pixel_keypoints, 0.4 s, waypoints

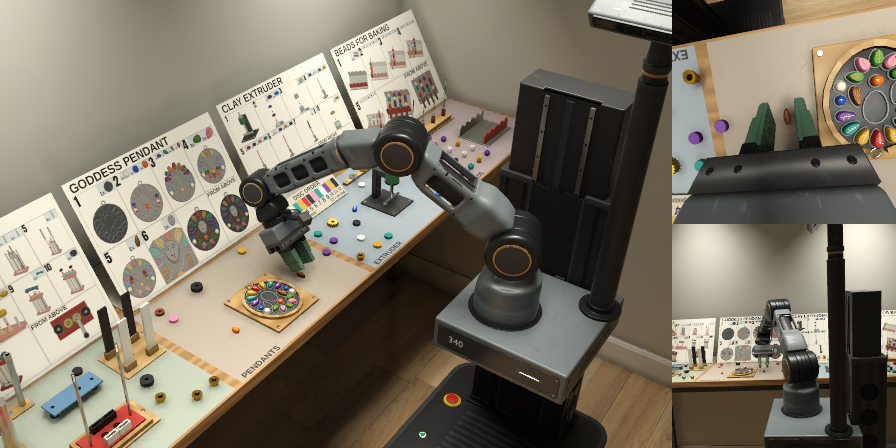R -77 83 1769, 47 86 19, -57 46 -68, 27. Base. Camera 1879, 0 -83 -56

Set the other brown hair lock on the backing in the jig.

R438493505470556503459568506 B500500500
